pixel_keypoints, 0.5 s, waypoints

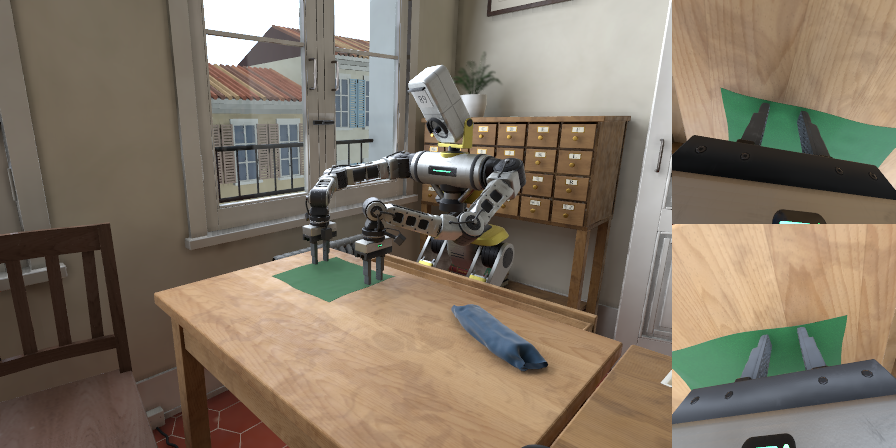R -53 118 1414, 1 97 24, 74 -17 65, 37. L 112 161 1242, 1 97 24, -74 17 -65, 40. Base. Camera 1210, -1 -97 -24

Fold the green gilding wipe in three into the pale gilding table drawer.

R483502501478555504489551499 L537523501530584504542578498 B500500500
